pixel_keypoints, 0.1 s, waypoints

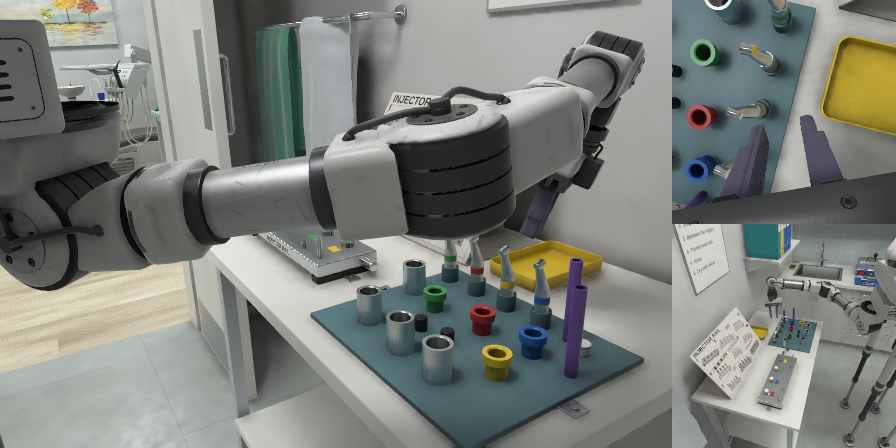R 276 0 742, -21 86 47, 56 -29 78, 29. Base. Camera 370, -5 -95 -32

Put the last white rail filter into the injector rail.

R736382493699511488707496490 B500500500
